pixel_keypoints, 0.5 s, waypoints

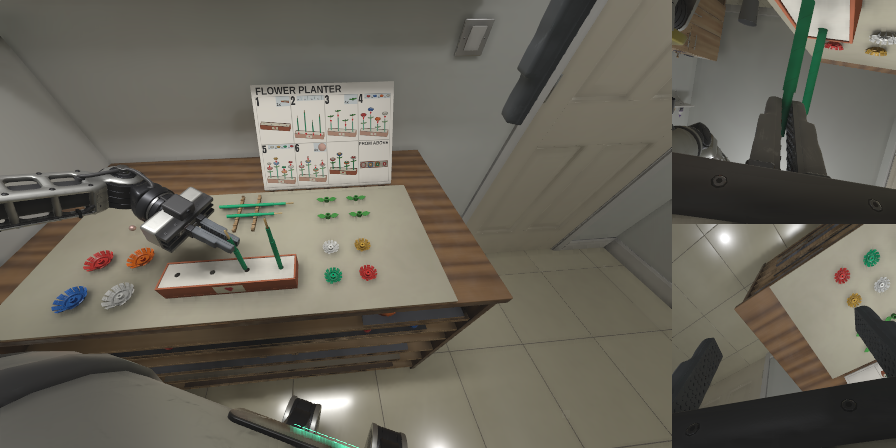R 191 -76 151, 0 68 74, -97 -19 17, 110. L -196 36 414, 87 48 7, 33 -70 64, 7. Base. Camera 469, 0 -68 -74

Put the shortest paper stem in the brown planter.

R946041501 L337484513399524506392536517 B500500500
